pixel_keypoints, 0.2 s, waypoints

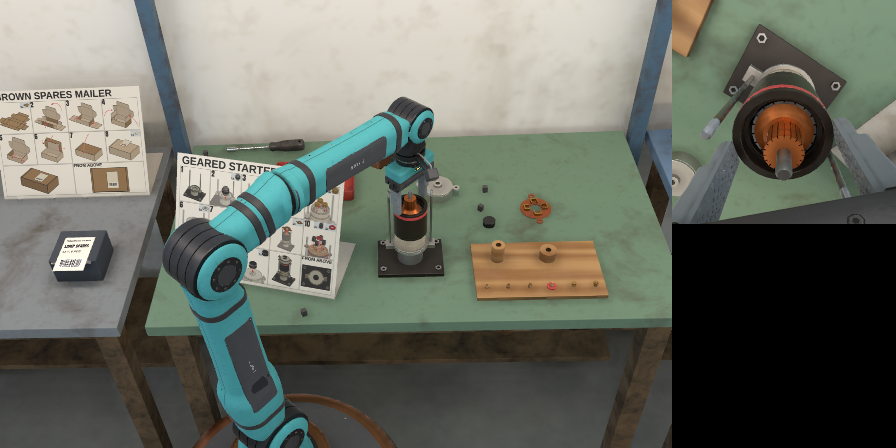R 171 -55 1793, 7 73 68, -73 50 -46, 76. Base. Camera 1391, -7 -73 -68

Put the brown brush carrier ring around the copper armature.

R573393494588440494558471494 B500500500
